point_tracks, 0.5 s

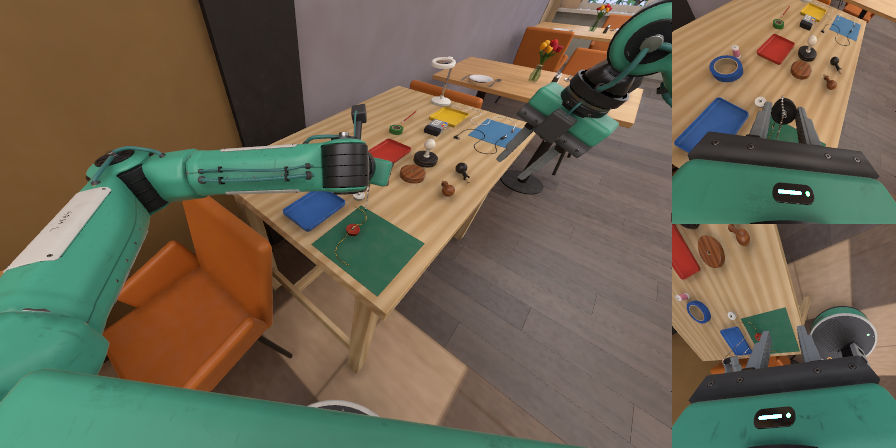R 333 -112 463, -17 50 85, 60 74 -31, 39. L 83 -127 579, 33 -19 93, 92 28 -27, 36. Camera 549, 0 -68 -73
0: (579.4, 104.1, 0.361)
1: (501.8, 152.3, 0.472)
2: (527.8, 173.3, 0.454)
10: (358.1, 166.8, 0.468)
11: (382.5, 170.7, 0.571)
12: (359.5, 165.4, 0.587)

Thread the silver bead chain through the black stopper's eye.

0: (579.2, 104.0, 0.361)
1: (501.6, 152.2, 0.472)
2: (527.7, 173.2, 0.454)
10: (354.2, 142.4, 0.478)
11: (367.2, 161.7, 0.594)
12: (345.2, 159.7, 0.601)
